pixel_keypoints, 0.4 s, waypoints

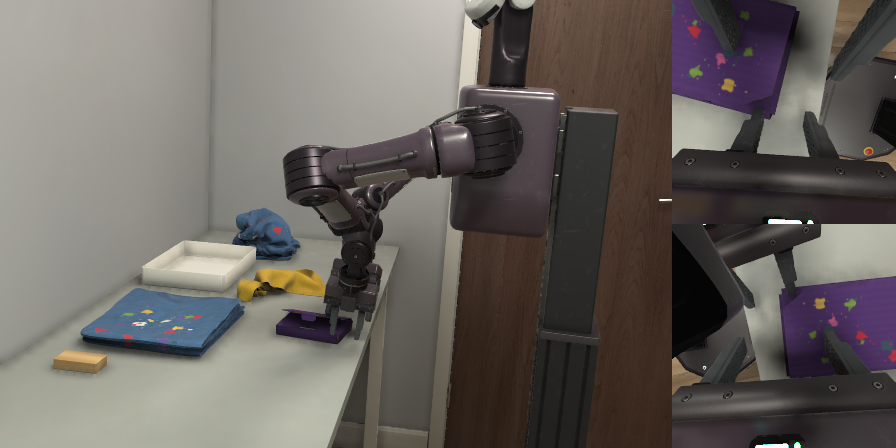R 29 207 1801, -20 95 -25, -95 -12 30, 86. L 21 240 1737, -13 90 42, 98 19 -11, 44. Base. Camera 636, 5 -98 -21

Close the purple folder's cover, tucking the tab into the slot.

R521559500534639499488628501 L515593500520666500495660499 B500500500
